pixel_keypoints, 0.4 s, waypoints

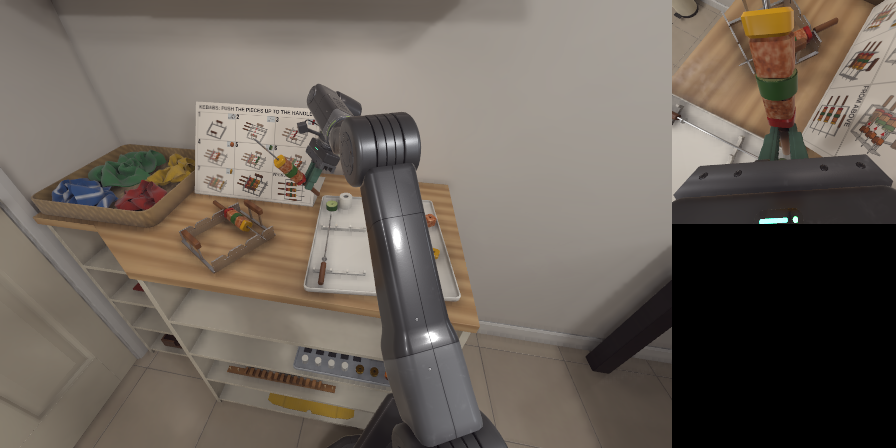R -82 -118 846, -46 79 41, -42 -60 68, 13. Base. Head 40 39. Camera 673, 0 -78 -63

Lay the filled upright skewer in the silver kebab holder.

R443383470446445499441442483 B500500500 E500500
